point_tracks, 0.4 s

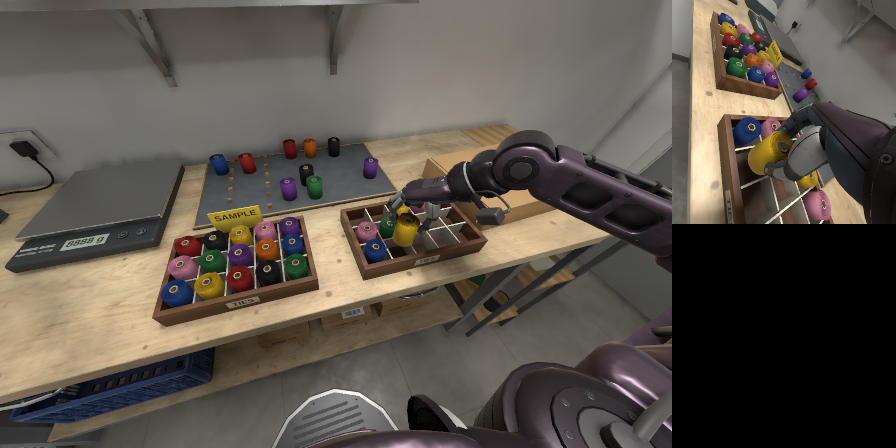R 144 -3 449, -8 65 76, -86 -42 28, 40, tips 13 12 104, 20 64 106, 5 65 105, -8 35 47, -18 35 43. Base. Camera 454, 0 -68 -73
0: (430.3, 172.4, 0.359)
1: (421.1, 228.0, 0.441)
2: (392.6, 215.5, 0.457)
3: (0.013, 0.012, 0.104)
4: (0.020, 0.064, 0.106)
5: (0.005, 0.065, 0.105)
6: (-0.008, 0.035, 0.047)
7: (-0.018, 0.035, 0.043)
base: (0.000, 0.000, 0.000)

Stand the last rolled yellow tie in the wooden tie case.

0: (422.5, 189.9, 0.391)
1: (411.3, 238.2, 0.474)
2: (391.2, 229.0, 0.486)
3: (0.014, 0.028, 0.102)
4: (0.019, 0.056, 0.104)
5: (0.005, 0.056, 0.103)
6: (-0.008, 0.036, 0.047)
